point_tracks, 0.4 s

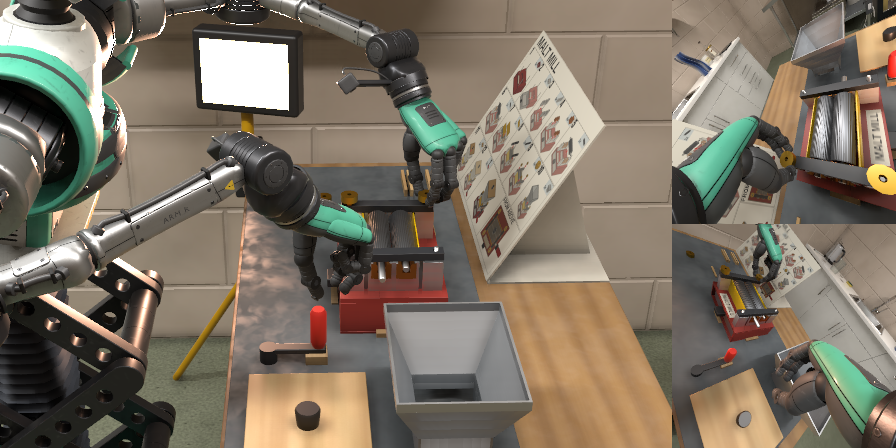R -8 71 1218, -1 87 49, 80 -29 52, 18, tips 15 31 124, 23 63 125, 6 64 125, -10 40 66, -21 39 60. L 137 -47 1546, 0 88 48, -62 -38 69, 17, tips 15 -30 124, 23 -62 126, 6 -61 125, -10 -41 57, -22 -41 52. Base. Camera 858, 0 -87 -49
0: (328.2, 193.3, 1.160)
1: (315.0, 288.4, 1.208)
2: (340.8, 278.3, 1.228)
3: (0.015, 0.031, 0.124)
4: (0.023, 0.063, 0.125)
5: (0.006, 0.064, 0.125)
6: (-0.010, 0.040, 0.066)
7: (-0.021, 0.039, 0.060)
10: (429.8, 117.8, 1.488)
11: (417.9, 187.6, 1.559)
12: (434.5, 196.3, 1.533)
13: (0.015, -0.030, 0.124)
14: (0.023, -0.062, 0.126)
15: (0.006, -0.061, 0.125)
16: (-0.010, -0.041, 0.057)
17: (-0.022, -0.041, 0.052)
base: (0.000, 0.000, 0.000)

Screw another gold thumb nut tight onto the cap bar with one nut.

0: (327.8, 192.8, 1.159)
1: (314.4, 288.1, 1.208)
2: (340.6, 277.9, 1.228)
7: (-0.022, 0.039, 0.060)
10: (429.4, 118.1, 1.488)
11: (426.2, 189.0, 1.555)
12: (424.9, 195.5, 1.536)
13: (0.016, -0.050, 0.117)
14: (0.022, -0.050, 0.121)
15: (0.006, -0.050, 0.121)
16: (-0.010, -0.044, 0.055)
17: (-0.022, -0.042, 0.051)
